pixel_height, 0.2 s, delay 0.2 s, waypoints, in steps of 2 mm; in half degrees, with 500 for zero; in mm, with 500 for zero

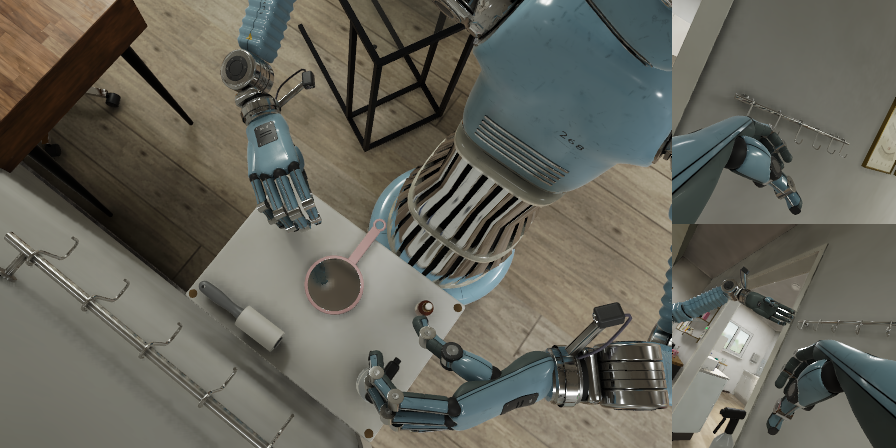R -43 895 237, 37 74 -57, 12 -64 -76, 44, tips 16 59 128, 25 119 127, 6 120 127, -11 120 122, -27 124 106. L 77 657 13, -64 37 67, 76 21 61, 51, tips 16 -55 128, 25 -123 127, 6 -123 127, -11 -124 122, -27 -127 106. Camera 1994, 0 97 23, 100 0 0

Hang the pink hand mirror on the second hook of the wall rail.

R330211513515477520501t500500500i501500500m500500501r500500500l500500500 L392334647502512500499t500501500i500500500m500500500r500500500l500500500
